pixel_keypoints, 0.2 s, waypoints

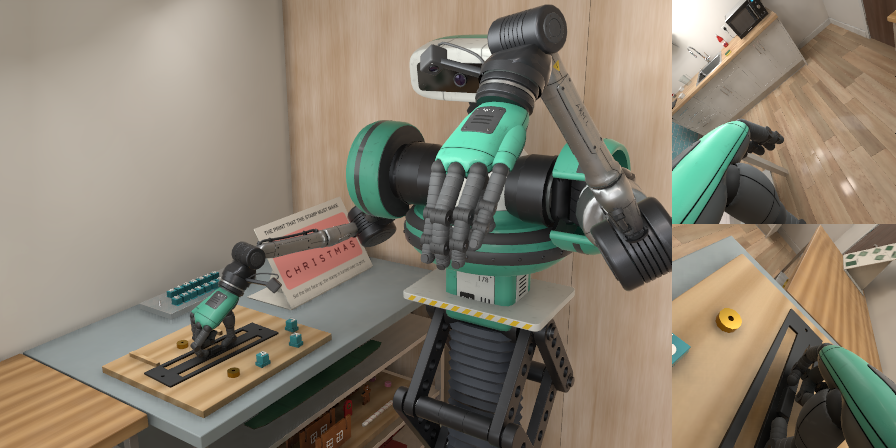R -261 278 1545, -7 92 38, -66 24 -71, 23, tips 16 20 106, 17 73 107, 6 44 75, -10 40 66, -21 39 60. L 130 13 737, 3 95 30, 61 -25 75, 96, tips 15 12 123, 21 -106 124, 4 -106 125, -13 -107 122, -28 -104 102. Base. Camera 728, -3 -96 -29

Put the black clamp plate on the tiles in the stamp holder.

R379619500385687499373696502t501503500i500498501m500500500r500500499l500500500 L626344500 B500500500
